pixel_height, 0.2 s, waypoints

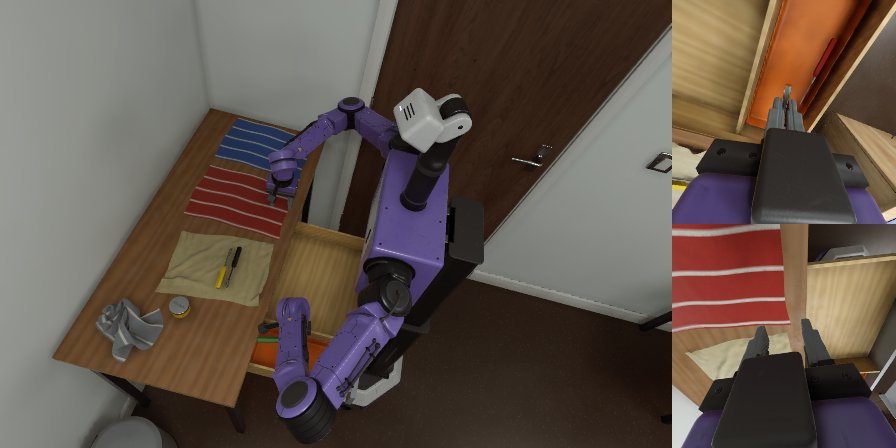R -35 1107 833, 0 100 1, 99 0 -13, 48. L 46 1216 399, 9 100 -2, 0 -2 -100, 7. Base. Camera 1365, 11 82 56, 99 -14 0

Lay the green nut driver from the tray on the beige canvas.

R281202258 L291327172498484499498 B500500500
